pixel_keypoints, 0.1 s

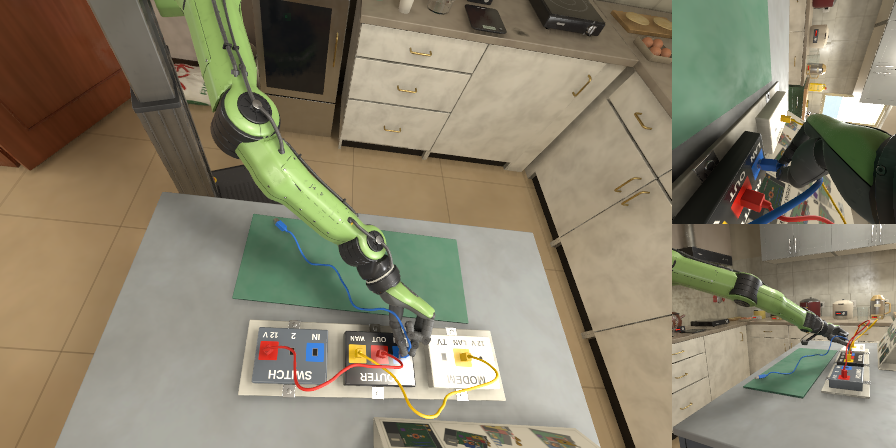R 137 240 586, -7 100 5, 100 6 7, 0, tips 13 41 124, 16 56 127, 6 44 70, -10 40 62. Base. Camera 1538, 12 -50 -86

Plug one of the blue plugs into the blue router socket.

R570598524558687526570687527t505523490i506471487m500500497r500500497 B500500500
